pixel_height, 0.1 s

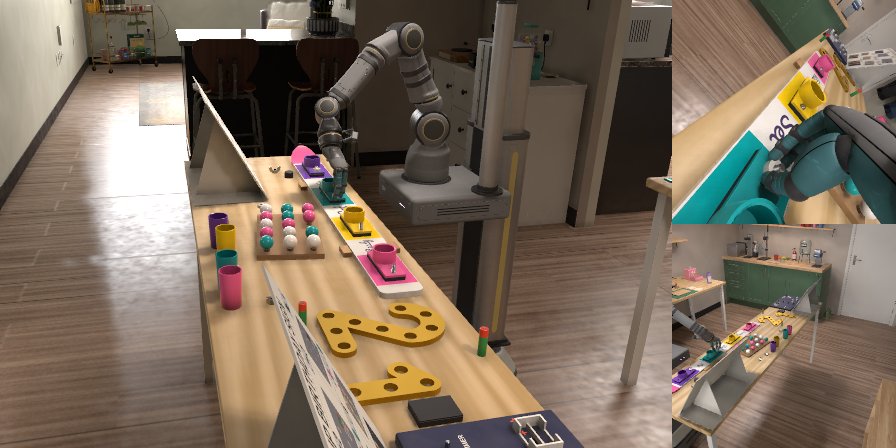R 16 550 1633, -4 100 -4, 25 -3 -97, 12, tips 13 24 104, 18 47 106, 3 51 105. Base. Camera 589, 1 36 93, 100 -2 0

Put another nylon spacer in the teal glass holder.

R337192037500500500488t501504499i499496499m500498499 B500500500
